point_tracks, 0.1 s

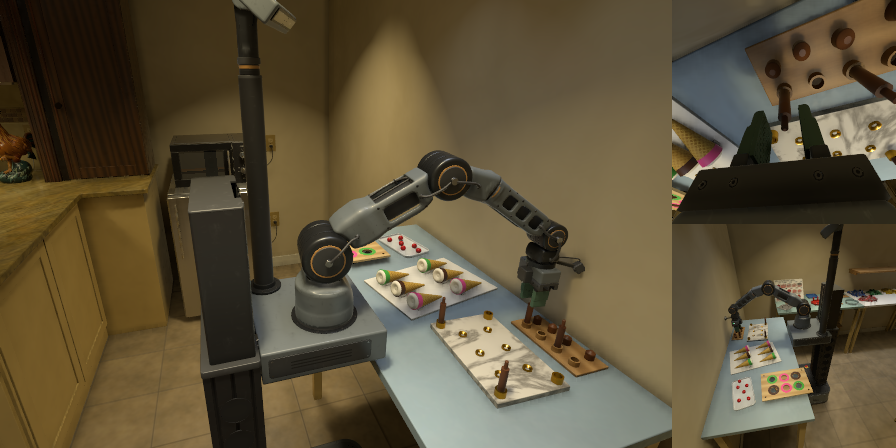R 530 198 1041, 0 93 37, 15 36 -92, 34. Base. Camera 1522, 1 -93 -37
0: (540.5, 256.7, 0.996)
1: (525.9, 291.4, 1.065)
2: (538.3, 302.2, 1.016)
base: (0.000, 0.000, 0.000)

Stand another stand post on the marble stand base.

0: (538.3, 266.1, 1.007)
1: (524.9, 300.8, 1.071)
2: (535.0, 310.1, 1.030)
